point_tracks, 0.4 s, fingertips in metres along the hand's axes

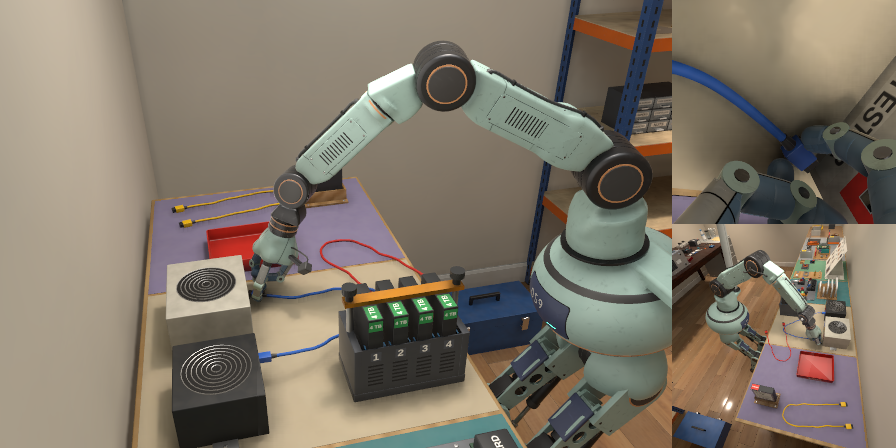R -156 143 1265, -31 86 40, -92 -16 -35, 22, tips 0 28 99, 19 12 146, -7 2 134. Base. Camera 757, -2 -87 -49
0: (277.1, 242.1, 1.217)
1: (271.5, 291.1, 1.272)
2: (252.5, 288.7, 1.258)
3 thumb: (0.000, 0.028, 0.099)
4 index: (0.019, 0.012, 0.146)
5 middle: (-0.007, 0.002, 0.134)
base: (0.000, 0.000, 0.000)

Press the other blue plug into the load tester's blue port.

0: (276.8, 243.6, 1.217)
1: (275.1, 292.9, 1.276)
2: (248.6, 289.7, 1.256)
3 thumb: (0.000, 0.028, 0.100)
4 index: (0.027, 0.015, 0.147)
5 middle: (-0.020, 0.011, 0.141)
